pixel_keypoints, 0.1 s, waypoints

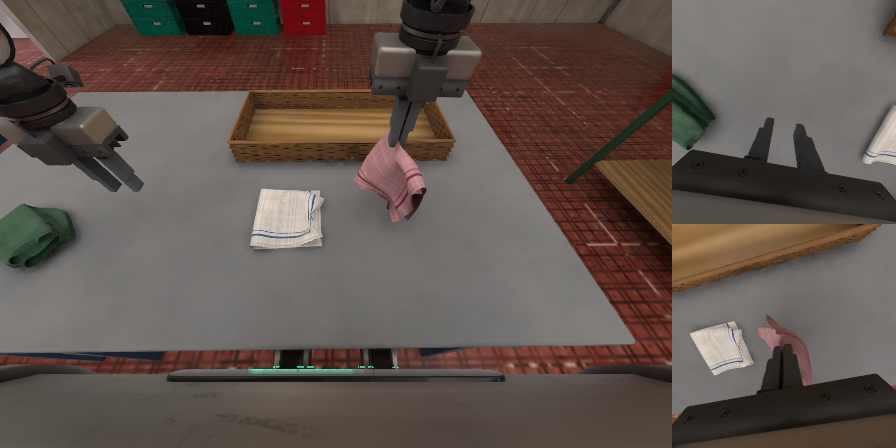R 95 -134 346, -4 55 83, 100 1 4, 2. L -367 -70 385, 0 56 83, 100 -1 1, 29. Base. Head 0 56. Camera 1172, 0 -56 -83

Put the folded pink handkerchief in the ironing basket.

R586152426546318458558320461 L214338501302438500273438500 B500500500 E500499
